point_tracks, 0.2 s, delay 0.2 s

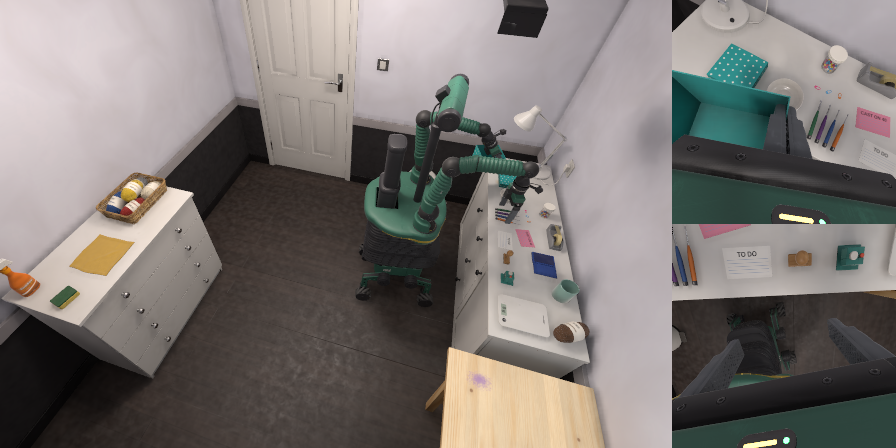R 824 -57 1594, -1 66 75, -11 74 -66, 110. L 945 -358 1873, 64 52 57, -2 75 -66, 1. Base. Camera 1447, 0 -66 -75
0: (514.6, 193.2, 1.504)
1: (501.3, 201.8, 1.637)
2: (507.4, 221.1, 1.551)
10: (492.4, 146.8, 1.806)
11: (500.8, 161.5, 1.867)
12: (499.6, 159.2, 1.880)
base: (0.000, 0.000, 0.000)

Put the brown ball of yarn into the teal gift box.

0: (514.6, 193.4, 1.504)
1: (501.3, 202.0, 1.636)
2: (507.4, 221.3, 1.551)
10: (492.4, 146.9, 1.804)
11: (500.7, 161.6, 1.866)
12: (499.6, 159.3, 1.879)
base: (-0.056, -0.101, 0.150)
